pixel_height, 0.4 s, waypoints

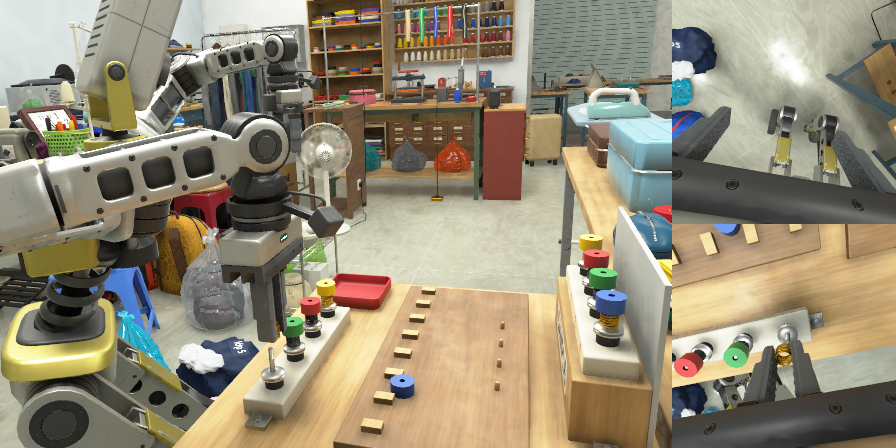R -89 280 575, 0 100 0, -31 0 -95, 17. L -119 165 1263, 0 100 0, 38 0 -92, 110. Base. Camera 377, -2 27 96, 100 6 0

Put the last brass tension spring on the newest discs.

R268331090500500500484 L287143212 B500500500
